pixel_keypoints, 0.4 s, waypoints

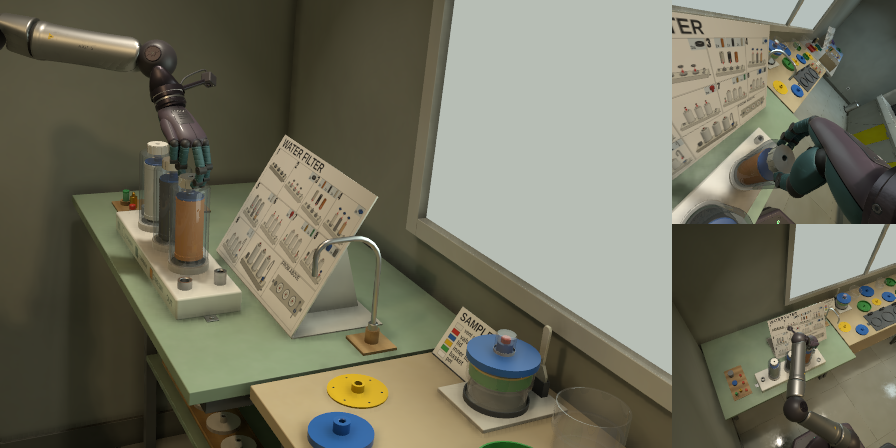R -279 -89 1627, -9 93 35, 63 32 -71, 33, tips 10 23 124, 24 71 125, 6 73 124, -10 42 56, -22 41 51. Base. Camera 744, 8 -93 -35

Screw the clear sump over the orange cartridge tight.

R357338500349425496360434503t515524493i498490498m500492498r500499500l500500500 B500500500
